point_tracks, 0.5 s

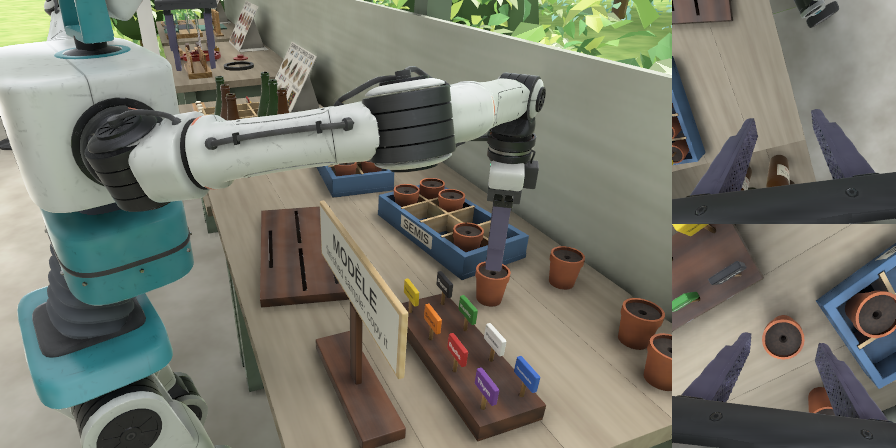R 268 42 858, 3 87 48, 30 -47 83, 77. L -322 -368 1170, 2 88 48, -98 12 -18, 65. Base. Camera 563, -2 -87 -49
0: (503.5, 183.0, 0.799)
1: (492.8, 263.4, 0.818)
2: (495.4, 234.1, 0.898)
10: (186.1, 6.2, 1.112)
11: (175.6, 64.0, 1.162)
12: (213.5, 61.5, 1.177)
base: (0.000, 0.000, 0.000)

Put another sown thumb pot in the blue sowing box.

0: (504.8, 184.9, 0.798)
1: (493.4, 265.3, 0.816)
2: (496.0, 235.7, 0.896)
10: (186.2, 6.2, 1.112)
11: (175.7, 64.0, 1.162)
12: (213.6, 61.5, 1.177)
